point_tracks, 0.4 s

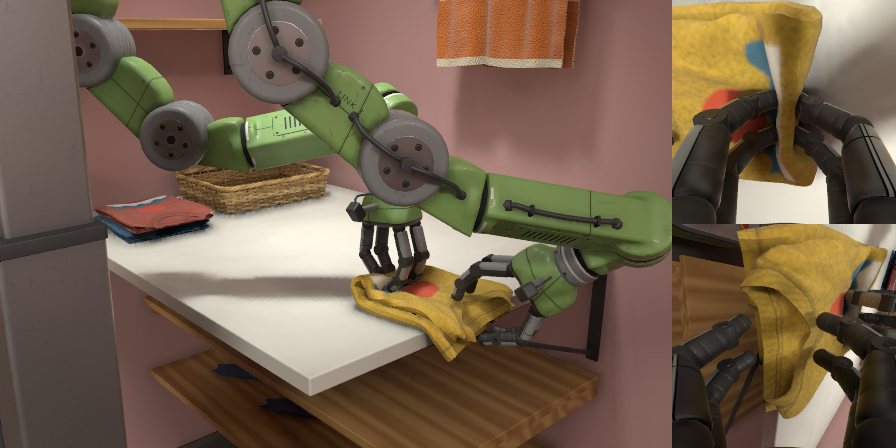R 204 125 966, -62 47 63, -50 -86 15, 54, tips 18 -35 147, 18 35 147, -18 35 146, -18 -35 146. L 90 86 1050, 7 98 21, -71 -9 69, 2, tips 18 8 146, 18 -9 146, -18 -9 145, -18 10 147. Base. Camera 1193, -1 -96 -27
0: (548.1, 275.4, 0.891)
1: (492.7, 334.0, 0.961)
2: (465.1, 288.3, 0.971)
3: (0.018, -0.035, 0.147)
4: (0.018, 0.035, 0.147)
5: (-0.018, 0.035, 0.146)
6: (-0.018, -0.035, 0.146)
10: (389.1, 202.5, 1.025)
11: (388.1, 277.9, 1.057)
12: (398.9, 280.0, 1.042)
13: (0.018, 0.008, 0.146)
14: (0.018, -0.009, 0.146)
15: (-0.018, -0.009, 0.145)
16: (-0.018, 0.010, 0.147)
base: (0.000, 0.000, 0.000)

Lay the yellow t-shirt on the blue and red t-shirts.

0: (547.8, 276.0, 0.891)
1: (489.6, 329.9, 0.962)
2: (467.6, 293.4, 0.971)
3: (0.018, -0.026, 0.147)
4: (0.018, 0.028, 0.147)
5: (-0.018, 0.028, 0.146)
6: (-0.018, -0.027, 0.146)
10: (389.1, 202.7, 1.025)
11: (388.5, 278.2, 1.057)
12: (398.5, 280.1, 1.043)
13: (0.018, -0.016, 0.132)
14: (0.018, 0.024, 0.126)
15: (-0.018, 0.024, 0.125)
16: (-0.018, -0.025, 0.125)
